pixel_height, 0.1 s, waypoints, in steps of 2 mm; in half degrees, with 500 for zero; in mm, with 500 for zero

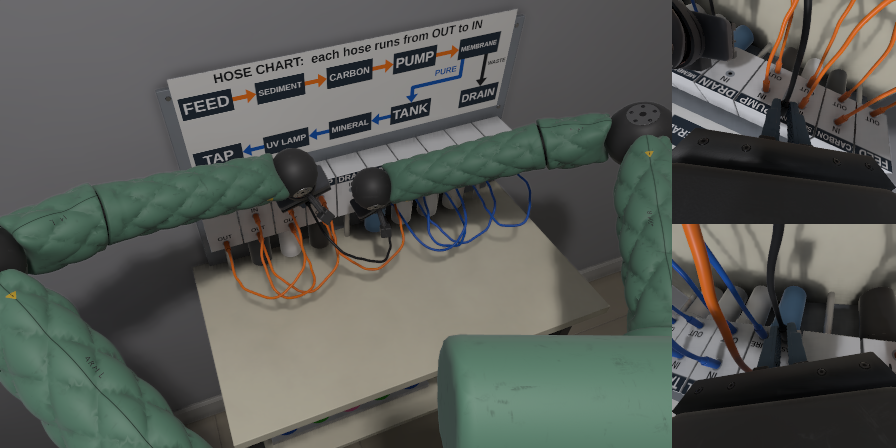R 80 897 942, 12 81 58, -87 36 -33, 11. L -86 779 844, 3 84 55, -90 26 -34, 11. Camera 1827, -2 71 70, 100 3 0

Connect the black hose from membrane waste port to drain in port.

R377204465500501500489 L305200523500500500489
